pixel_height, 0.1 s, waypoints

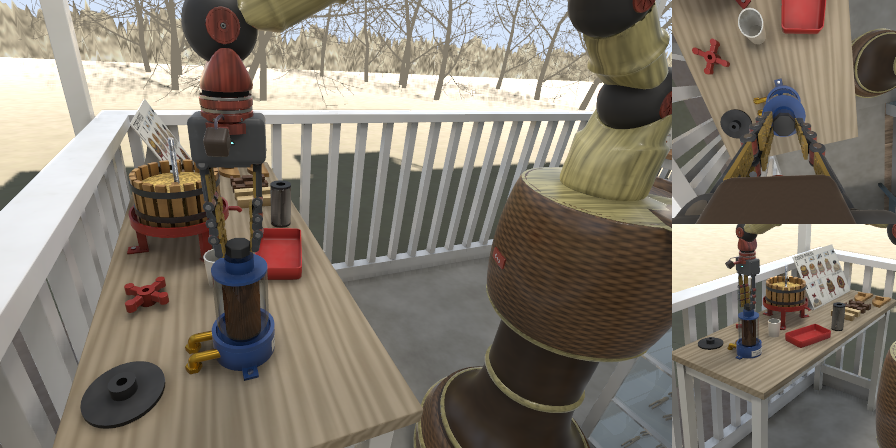R -129 271 466, 1 100 0, 99 -1 15, 36. Camera 492, 3 45 89, 100 -6 0

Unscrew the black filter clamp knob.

R237237222499443499490
